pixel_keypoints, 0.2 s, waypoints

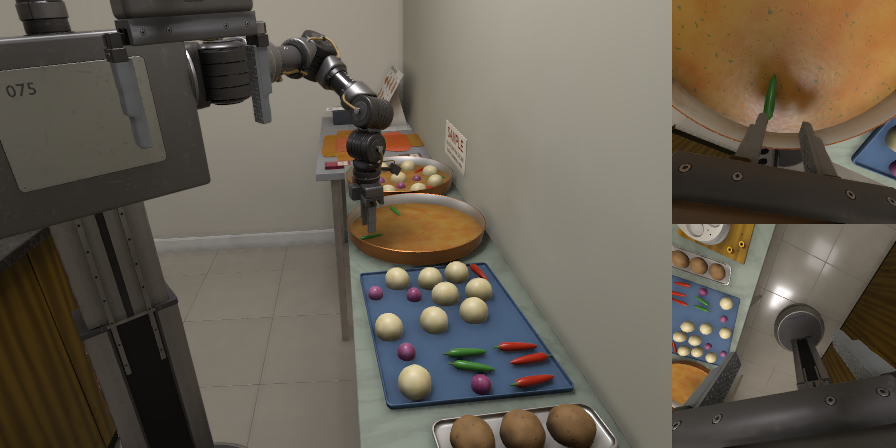R -125 -99 437, 6 90 43, -80 30 -51, 110. L 85 0 1183, 6 90 43, 26 40 -88, 38. Base. Camera 578, -6 -90 -43

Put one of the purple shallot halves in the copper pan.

R345141498430330498302367498 L535437436535514432532498443 B500500500
